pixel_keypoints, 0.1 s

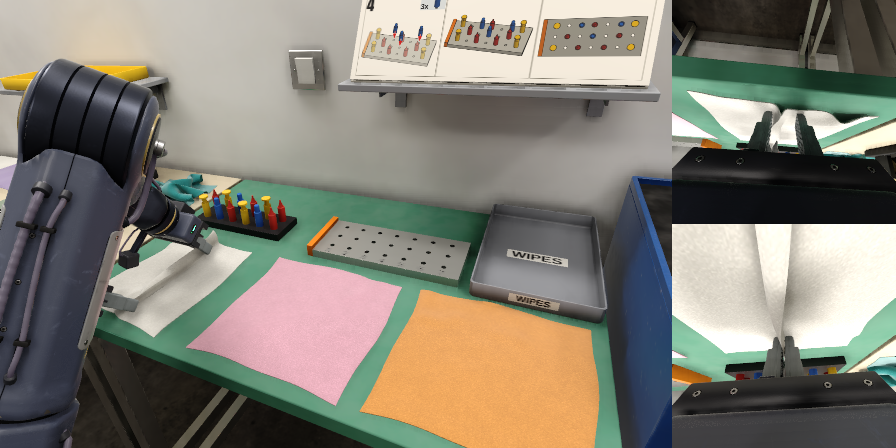R -266 47 833, 30 44 85, -90 -16 40, 2. L -360 131 697, 34 34 88, -90 -15 41, 29. Base. Camera 451, -7 -87 -49

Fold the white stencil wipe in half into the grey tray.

R330496502371536503364534500 L222595501279613499296621503 B500500500
